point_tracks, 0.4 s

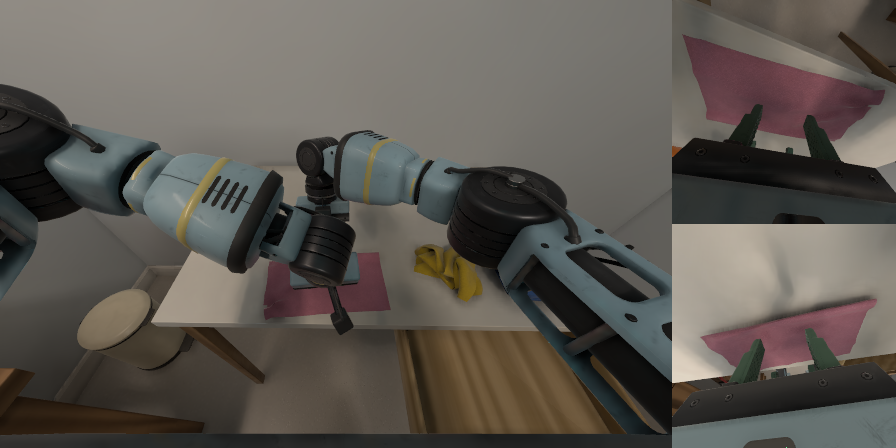R -26 53 534, 3 89 45, 100 -5 5, 58. L -22 121 469, -3 42 91, -100 7 -6, 58. Base. Head 0 46. Camera 1294, 0 -70 -72
0: (321.4, 197.7, 0.480)
1: (307.6, 246.3, 0.532)
2: (340.5, 244.3, 0.536)
10: (323.6, 266.8, 0.360)
11: (305.9, 282.3, 0.467)
12: (343.2, 278.9, 0.472)
base: (0.000, 0.000, 0.000)
head: (0.000, 0.801)

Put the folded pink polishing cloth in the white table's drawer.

0: (321.3, 200.0, 0.484)
1: (307.8, 248.0, 0.536)
2: (340.3, 245.8, 0.540)
10: (323.7, 269.2, 0.363)
11: (306.1, 284.0, 0.470)
12: (343.2, 280.7, 0.475)
head: (-0.001, 0.801)
